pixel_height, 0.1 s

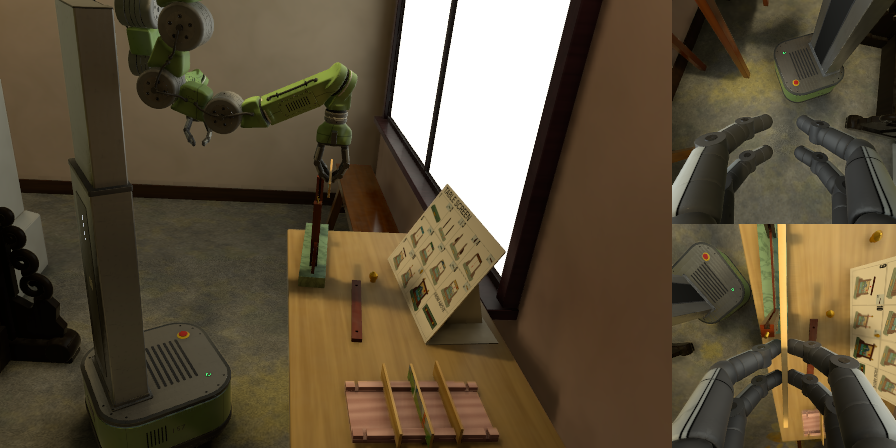R 28 517 1387, -1 100 -1, 100 1 -2, 0, tips 18 -7 146, 18 9 146, -18 8 146, -18 -8 146. L -496 685 2101, 13 85 -50, -97 0 -24, 24, tips 19 20 146, 18 -20 147, -18 -20 146, -18 20 147. Base. Camera 842, 4 43 90, 100 -8 0

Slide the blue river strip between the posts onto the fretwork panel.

R325171313501500500500t500516492i500476487m500477487r500522489 L198141157500500500501t500499500i500500500m500500500r500500500 B500500500
